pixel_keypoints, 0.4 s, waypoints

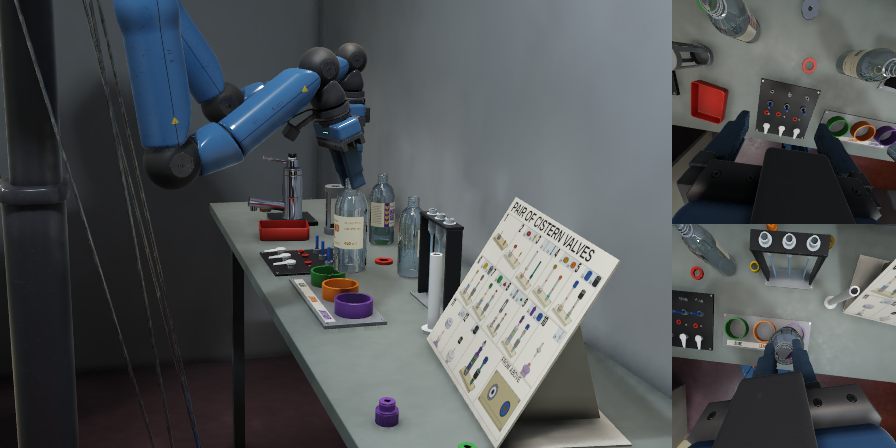R 31 -84 1679, 28 88 38, 51 20 -84, 25. L 30 -163 2087, -2 97 22, 28 22 -94, 94. Base. Camera 1383, 2 -97 -23

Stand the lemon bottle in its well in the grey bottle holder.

R497345499509430497519434501 L512319499519402499505390500 B510511489
